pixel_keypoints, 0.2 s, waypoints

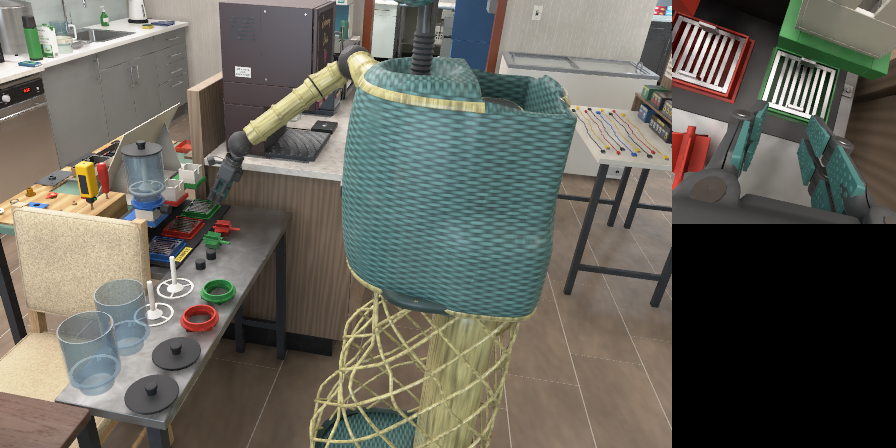R -436 -107 2007, -45 75 48, 18 -46 87, 46. Base. Camera 952, 4 -88 -46

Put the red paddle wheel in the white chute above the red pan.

R391416478380465475387452481 B500500500
